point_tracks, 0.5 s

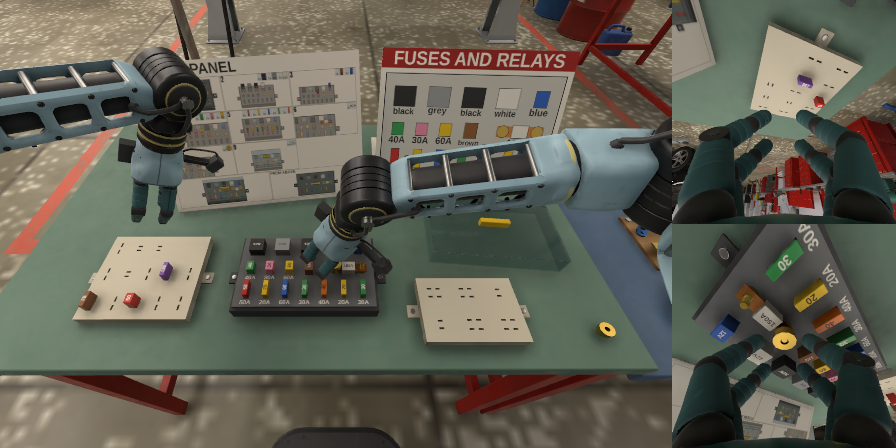R -14 57 557, -24 43 87, -65 60 -47, 38, tips 18 -28 131, 19 27 131, -19 23 131, -19 -23 131. L -313 -28 511, -47 67 57, 35 73 -58, 25, tips 19 20 131, 19 -21 131, -19 -21 131, -19 20 131. Base. Head 0 52. Camera 543, 0 -62 -79
0: (344.4, 226.4, 0.452)
1: (337.4, 243.7, 0.571)
2: (316.5, 264.2, 0.543)
3: (0.018, -0.028, 0.131)
4: (0.019, 0.027, 0.131)
5: (-0.019, 0.023, 0.131)
6: (-0.019, -0.023, 0.131)
10: (159.1, 148.6, 0.442)
11: (149.4, 216.1, 0.498)
12: (149.7, 197.6, 0.524)
13: (0.019, 0.020, 0.131)
14: (0.019, -0.021, 0.131)
15: (-0.019, -0.021, 0.131)
16: (-0.019, 0.020, 0.131)
base: (0.000, 0.000, 0.000)
head: (-0.001, 0.899)

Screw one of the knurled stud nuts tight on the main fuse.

0: (346.6, 222.1, 0.453)
1: (330.7, 244.1, 0.566)
2: (319.9, 266.3, 0.537)
3: (0.018, -0.023, 0.131)
4: (0.019, 0.024, 0.131)
10: (158.7, 148.8, 0.441)
11: (149.0, 216.4, 0.496)
12: (149.3, 197.8, 0.522)
14: (0.019, -0.020, 0.131)
